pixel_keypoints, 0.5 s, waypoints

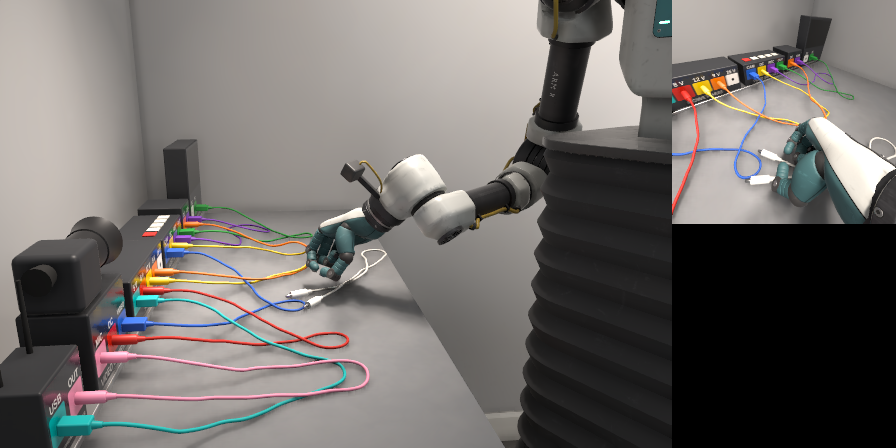R -30 88 888, -42 91 -3, -54 -22 81, 5, tips 18 33 105, 18 62 106, 6 43 73, -10 40 65, -21 39 59. Base. Camera 1132, 0 -96 -26

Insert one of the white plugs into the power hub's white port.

R498513490486624475471617471t500497502i499503502m500500502r500500500l500500500 B500500500
